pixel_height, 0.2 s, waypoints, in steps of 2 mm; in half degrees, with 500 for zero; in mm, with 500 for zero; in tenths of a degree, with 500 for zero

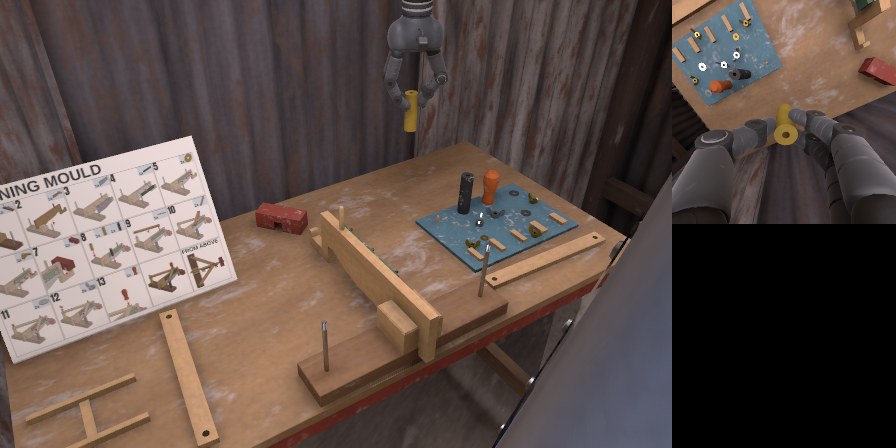R 150 506 1143, 1 100 0, -100 1 0, 13, tips 0 -20 175, 15 15 178, -15 17 178. Base. Camera 1593, -2 59 81, 100 3 0

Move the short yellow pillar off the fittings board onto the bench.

R405135496501499500487t500523489i500482493m500481492 B500500500
